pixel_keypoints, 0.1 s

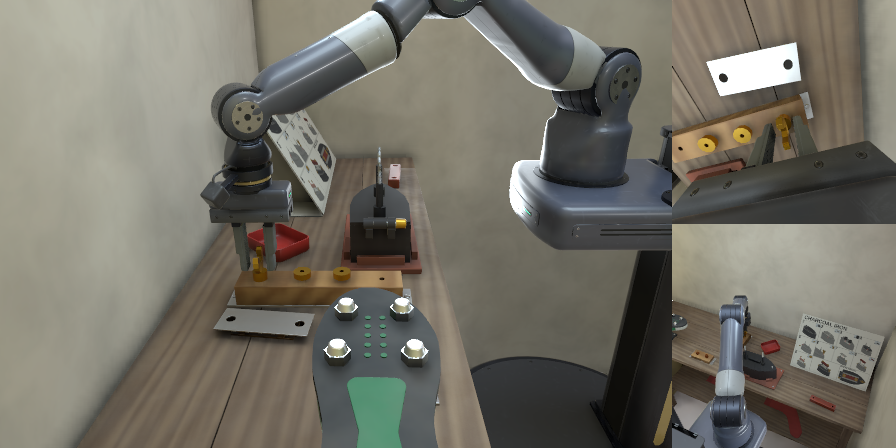R -117 56 744, 4 91 40, -100 1 7, 28. Base. Camera 412, -4 -92 -40

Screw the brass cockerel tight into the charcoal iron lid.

R414441501429553502415554499
